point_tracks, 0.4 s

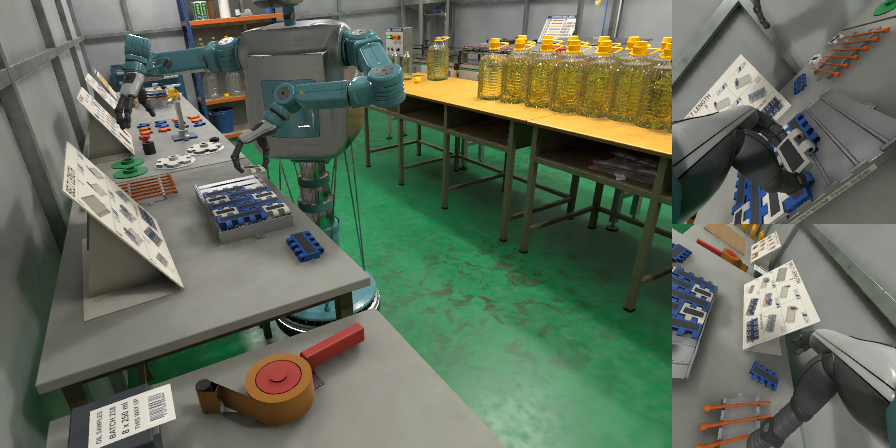R -580 -305 1344, 8 90 43, -17 44 -88, 96, tips 15 -25 115, 21 119 115, 4 120 117. L -245 -168 1324, -5 92 38, 90 -12 41, 55, tips 15 -11 124, 21 -82 126, 4 -80 125. Base. Camera 1365, -8 -90 -43
0: (128.4, 78.4, 1.292)
1: (149.8, 115.7, 1.395)
2: (128.4, 125.2, 1.293)
3: (0.015, -0.025, 0.115)
4: (0.021, 0.119, 0.115)
5: (0.004, 0.120, 0.117)
10: (250.3, 124.2, 1.279)
11: (263.4, 164.8, 1.340)
12: (238.2, 166.4, 1.309)
13: (0.015, -0.011, 0.124)
14: (0.021, -0.082, 0.126)
15: (0.004, -0.080, 0.125)
base: (0.000, 0.000, 0.000)

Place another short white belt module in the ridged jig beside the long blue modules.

0: (128.5, 78.5, 1.292)
1: (149.9, 115.8, 1.396)
2: (128.4, 125.3, 1.293)
4: (0.021, 0.119, 0.116)
10: (250.8, 129.2, 1.292)
11: (261.4, 169.3, 1.350)
12: (241.2, 170.6, 1.326)
13: (0.016, -0.020, 0.123)
14: (0.021, -0.077, 0.125)
15: (0.004, -0.076, 0.125)
